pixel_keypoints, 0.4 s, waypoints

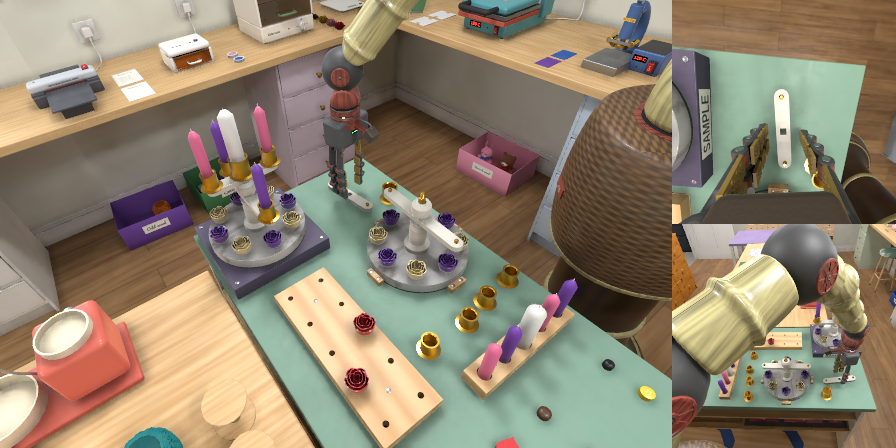R 32 -102 945, 7 71 70, 73 -51 45, 49. Camera 639, -7 -71 -70

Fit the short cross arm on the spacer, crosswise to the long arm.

R510375502502447502522428502
